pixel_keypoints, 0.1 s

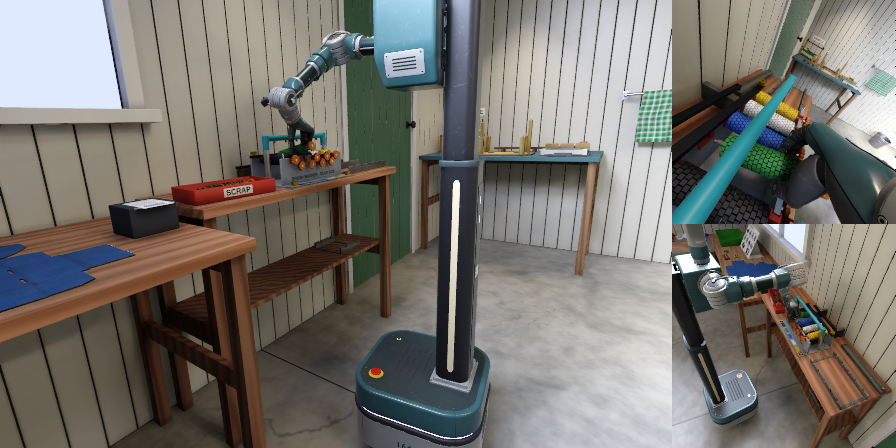R -141 -278 1395, -8 89 45, 58 -33 74, 33, tips 15 23 124, 24 71 125, 6 70 125, -10 43 56, -22 42 51. Base. Camera 1015, -4 -97 -25

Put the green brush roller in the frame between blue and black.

R462341503457390507463388499t504531489i498483495m499486495r499500500l500500500
